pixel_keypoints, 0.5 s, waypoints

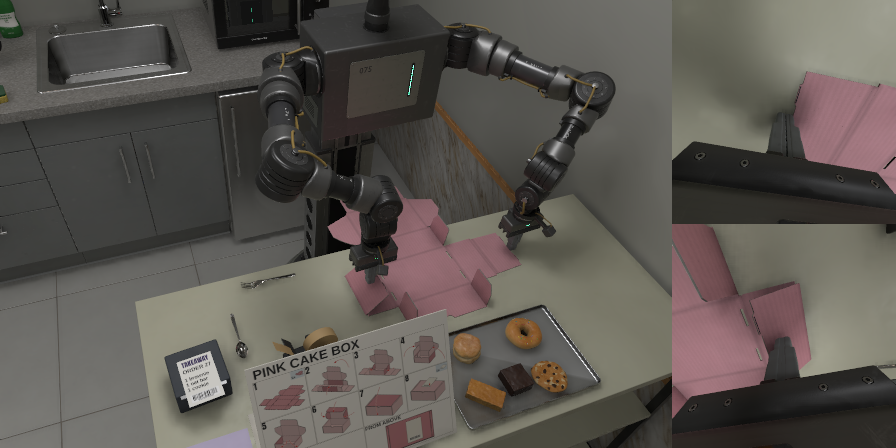R 88 140 1452, -4 70 72, -92 25 -30, 0. L 509 61 1627, -5 70 72, -92 25 -30, 0. Base. Camera 1194, 5 -70 -71

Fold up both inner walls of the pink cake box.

R520550503520593503513597503 L685487500670533499677529501 B500500501
